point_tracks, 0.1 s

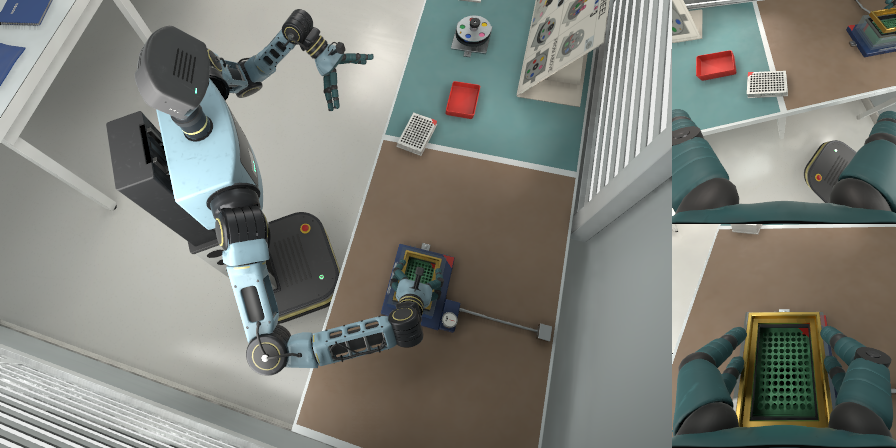R 218 130 1131, 29 -43 86, 95 23 -21, 77, tips 19 -47 131, 19 46 131, -19 54 130, -19 -54 130. L 52 -399 1244, 70 58 42, -52 82 -25, 112, tips 19 95 113, 19 -95 113, -19 -92 115, -19 93 114. Base. Camera 1218, -12 -36 -93
0: (411.5, 299.1, 1.029)
1: (399.9, 268.0, 1.142)
2: (436.3, 277.4, 1.121)
3: (0.019, -0.047, 0.131)
4: (0.019, 0.046, 0.131)
5: (-0.019, 0.054, 0.130)
6: (-0.019, -0.054, 0.130)
10: (323.4, 54.0, 1.194)
11: (341.2, 101.8, 1.227)
12: (364.5, 68.3, 1.261)
13: (0.019, 0.095, 0.113)
14: (0.019, -0.095, 0.113)
15: (-0.019, -0.092, 0.115)
16: (-0.019, 0.093, 0.114)
base: (0.000, 0.000, 0.000)

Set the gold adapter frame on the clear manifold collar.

0: (411.4, 299.8, 1.035)
1: (399.9, 268.8, 1.148)
2: (436.3, 278.2, 1.127)
5: (-0.019, 0.005, 0.124)
6: (-0.019, -0.005, 0.124)
10: (323.3, 53.9, 1.194)
11: (341.1, 101.8, 1.227)
12: (364.4, 68.3, 1.261)
13: (0.019, 0.094, 0.112)
15: (-0.019, -0.094, 0.113)
16: (-0.019, 0.095, 0.112)
